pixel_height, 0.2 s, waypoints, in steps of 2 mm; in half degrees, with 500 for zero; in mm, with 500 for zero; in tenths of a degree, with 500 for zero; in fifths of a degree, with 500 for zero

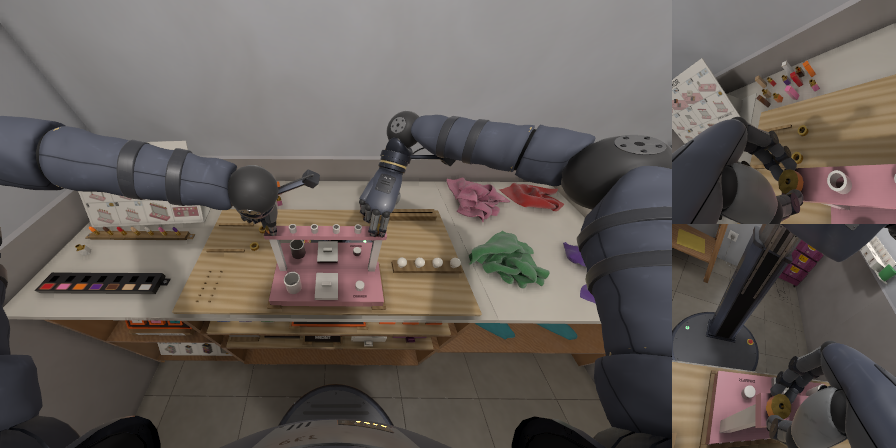R 110 413 362, 1 100 0, -46 0 -89, 18, tips 14 30 124, 24 63 125, 6 63 125, -10 40 61, -21 40 55. L -161 412 362, 0 100 0, 47 0 -88, 18, tips 16 -31 124, 24 -64 125, 6 -62 125, -10 -40 62, -21 -40 56. Base. Head 0 48. Camera 1455, 0 74 67, 100 0 0

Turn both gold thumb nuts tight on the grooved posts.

R380226521500553501485t502513497i499494498m500494498r500500498l501501498 L269225522500553500485t499490497i499505499m500506498r500500497l500500499
